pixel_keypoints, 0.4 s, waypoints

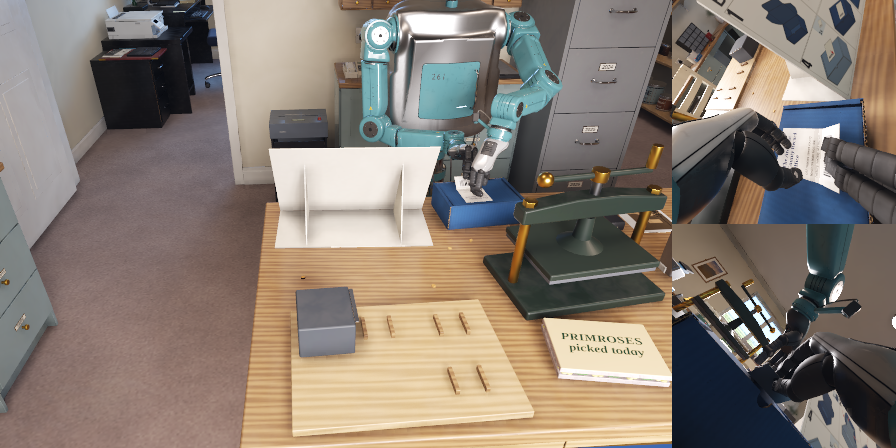R 383 -137 1455, -12 88 -45, 8 -44 -89, 0, tips 15 42 124, 21 53 125, 4 54 125. L 404 -105 1398, 13 74 66, 57 -60 56, 33, tips 15 -23 125, 21 -70 125, 4 -71 125. Base. Camera 755, -1 -85 -53

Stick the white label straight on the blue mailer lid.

R630377499t500502500i500499500m500499500 L645395505645442503639455507t500500500i500500500m500500500 B500500500
